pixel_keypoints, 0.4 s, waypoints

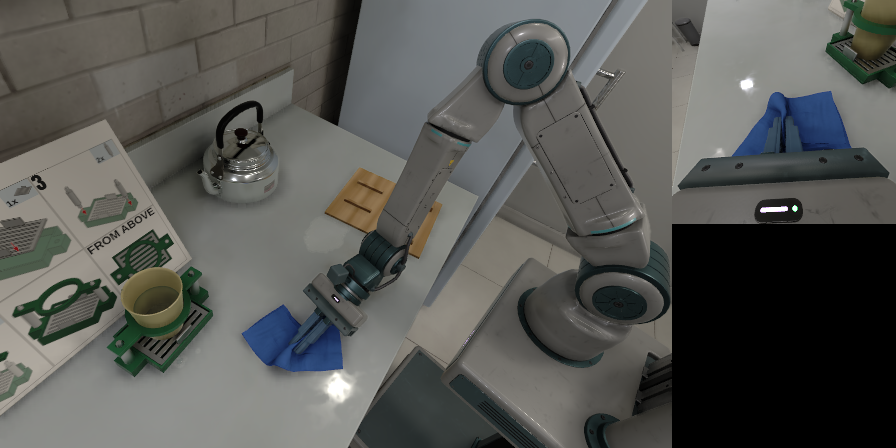R -66 214 649, -68 73 -2, -68 -62 40, 4. Camera 646, 16 -66 -73

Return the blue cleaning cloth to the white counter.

R507609493464690493458678490
